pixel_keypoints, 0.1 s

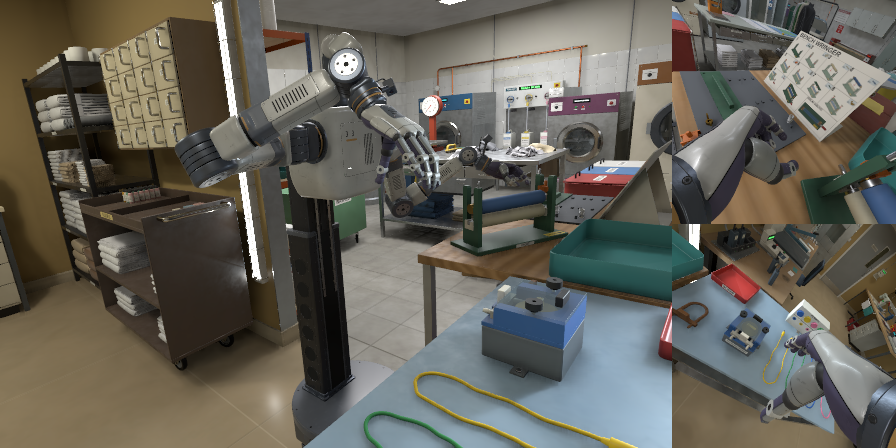R 127 -82 737, 8 96 26, 73 11 -67, 96, tips 15 -12 123, 21 106 124, 4 106 125, -13 107 122, -28 104 102. L 688 -152 1497, 40 73 -56, -90 18 -41, 22, tips 15 -21 124, 15 -72 125, 7 -44 74, -10 -40 66, -21 -39 59. Base. Camera 444, -8 -96 -26

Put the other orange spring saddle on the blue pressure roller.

R565331500t500500500 L657414537673444536682440541t500500500i500500500m500500500r500500500l500500500 B500500500
